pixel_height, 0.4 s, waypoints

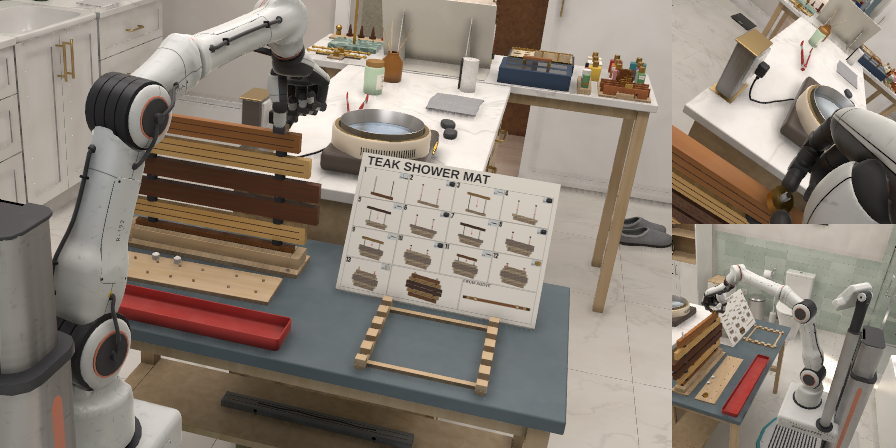R -64 545 1668, 1 100 -1, 26 0 96, 10, tips 23 44 155, 25 86 156, 9 64 98, -14 59 88, -31 58 79. Base. Camera 856, 3 41 91, 100 -7 0

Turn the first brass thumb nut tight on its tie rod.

R285131312500500500505t488498499i511502500m500500500r500500499l500500500 B500500500
